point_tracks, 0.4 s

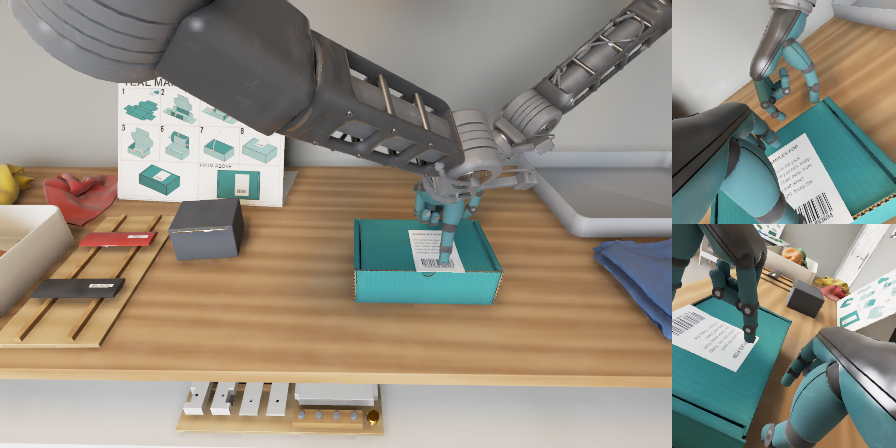R 221 -22 741, -13 91 39, -99 -13 -1, 30, tips 15 16 124, 15 77 125, 6 44 73, -10 40 65. L 168 22 630, 2 83 55, -4 56 -83, 67, tips 15 9 124, 15 -101 125, 6 -44 75, -10 -40 66. Base. Camera 471, -1 -83 -55
0: (464.4, 150.8, 0.695)
1: (461.0, 213.3, 0.741)
2: (435.9, 210.0, 0.741)
3: (0.015, 0.016, 0.124)
4: (0.015, 0.077, 0.125)
5: (0.006, 0.044, 0.073)
6: (-0.010, 0.040, 0.065)
10: (447.2, 170.1, 0.563)
11: (441.6, 252.3, 0.594)
12: (432.1, 221.6, 0.665)
13: (0.015, 0.009, 0.124)
14: (0.015, -0.101, 0.125)
15: (0.006, -0.044, 0.075)
16: (-0.010, -0.040, 0.066)
base: (0.000, 0.000, 0.000)

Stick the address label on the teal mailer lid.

0: (497.3, 147.1, 0.672)
1: (484.6, 210.1, 0.728)
2: (457.9, 204.0, 0.725)
3: (0.015, 0.014, 0.124)
4: (0.015, 0.080, 0.125)
5: (0.006, 0.044, 0.074)
6: (-0.010, 0.041, 0.066)
10: (447.4, 169.7, 0.562)
11: (441.8, 252.3, 0.592)
12: (432.2, 221.2, 0.665)
14: (0.015, -0.103, 0.125)
16: (-0.010, -0.040, 0.065)
